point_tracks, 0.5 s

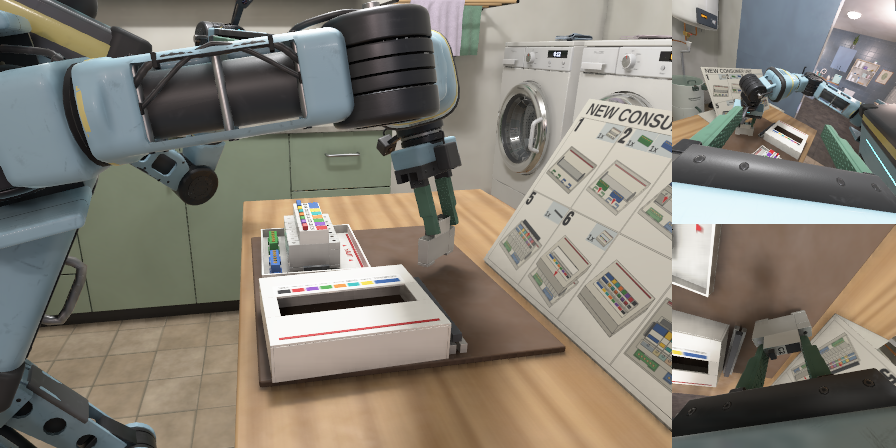R 159 -3 760, 25 96 12, 66 -26 71, 44. L -117 -299 855, 58 33 -74, -81 13 -58, 110. Base. Camera 344, -1 -94 -33
0: (422.5, 143.0, 0.745)
1: (429.4, 226.6, 0.737)
2: (451.0, 215.6, 0.782)
10: (235.0, 42.7, 0.944)
11: (230.4, 44.6, 0.817)
12: (298.3, 49.8, 0.892)
base: (0.000, 0.000, 0.000)

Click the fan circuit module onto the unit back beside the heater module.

0: (348.1, 129.5, 0.720)
1: (346.9, 215.5, 0.721)
2: (380.6, 207.7, 0.741)
10: (234.7, 42.7, 0.944)
11: (230.1, 44.6, 0.817)
12: (298.0, 49.8, 0.892)
